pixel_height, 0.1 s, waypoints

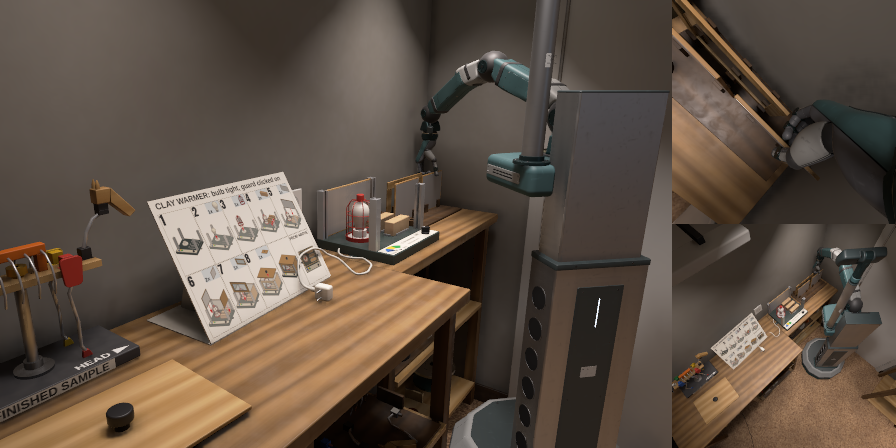R 389 330 1924, 52 80 -32, -68 61 41, 5, tips 16 42 123, 22 60 101, 5 64 107. Base. Camera 471, 0 27 96, 100 0 0

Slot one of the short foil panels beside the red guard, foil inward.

R434175134500500500499t500500500i500500500m500500500 B500500500
